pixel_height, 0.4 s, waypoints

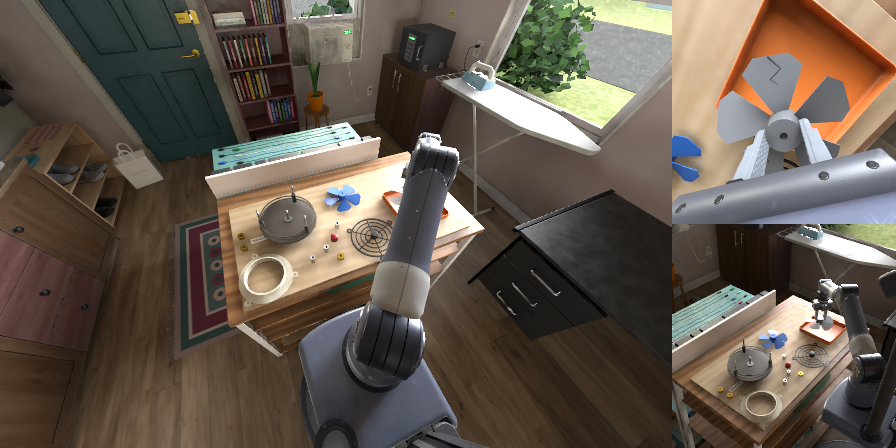R 319 668 701, -1 100 0, 94 1 -33, 41. Base. Head -22 52. Camera 797, 0 79 62, 100 0 0

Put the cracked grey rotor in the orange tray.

R416197077499508499496 E501499
